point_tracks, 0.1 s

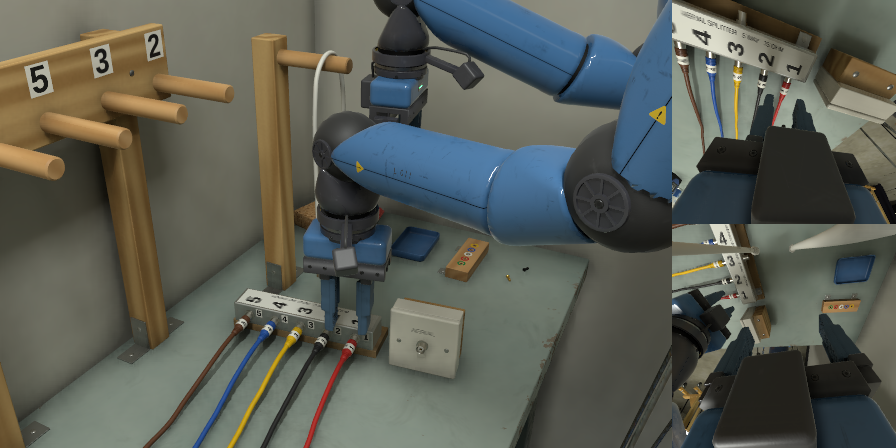R 79 -74 882, 1 89 46, 35 -43 83, 94. L 14 115 832, 1 89 46, 97 10 -21, 30. Camera 1364, -1 -89 -46
0: (399.5, 74.0, 0.826)
1: (383.2, 182.6, 0.835)
2: (407.7, 150.4, 0.929)
10: (346.9, 230.7, 0.777)
11: (366.7, 320.3, 0.826)
12: (327.0, 315.1, 0.837)

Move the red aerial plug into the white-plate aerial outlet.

0: (399.6, 73.8, 0.826)
1: (383.2, 182.4, 0.834)
2: (407.8, 150.2, 0.929)
10: (347.6, 244.6, 0.787)
11: (366.5, 333.0, 0.836)
12: (328.5, 325.2, 0.850)
